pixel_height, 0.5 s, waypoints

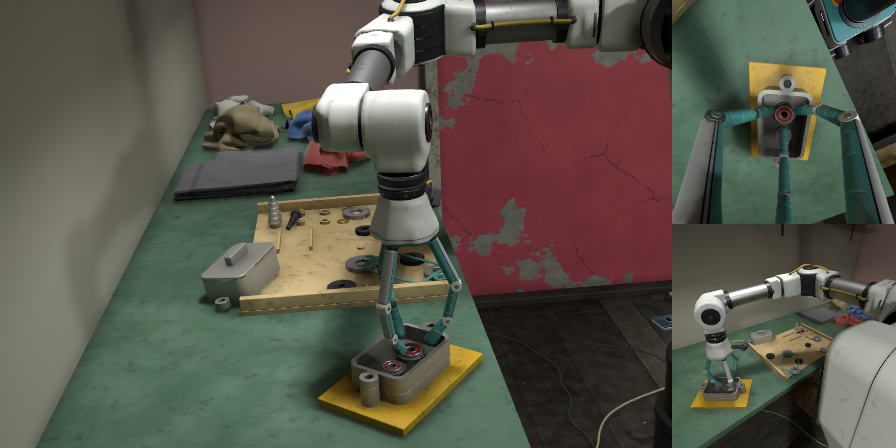R 55 550 963, 0 100 0, 47 0 -88, 36, tips 0 -24 199, 21 12 199, -21 12 199. Base. Camera 608, -3 37 93, 100 8 0

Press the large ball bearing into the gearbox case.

R409339054500500500485t500507500i492496500m505497500 B500500500
